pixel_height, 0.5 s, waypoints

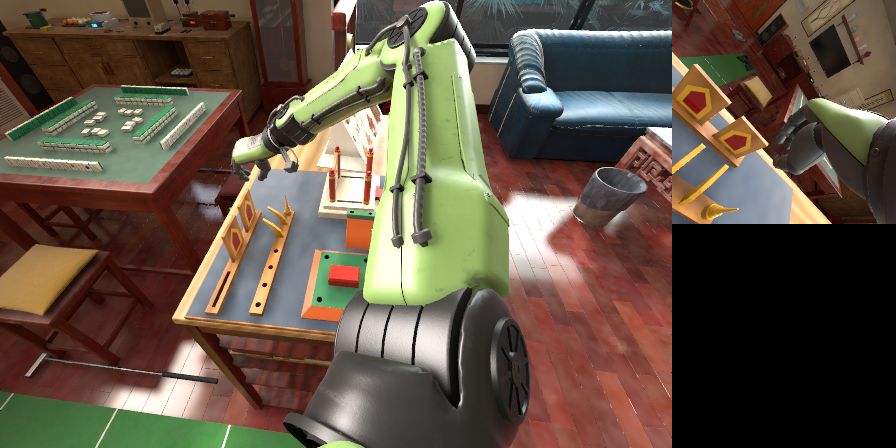R -212 442 602, -16 92 35, -98 -17 2, 19, tips 15 30 125, 24 64 125, 6 64 125, -10 40 66. Base. Head -62 46. Camera 603, -1 72 70, 100 1 0

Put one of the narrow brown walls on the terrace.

R242193130515509487500t500500500i500500500m500500500r500500500
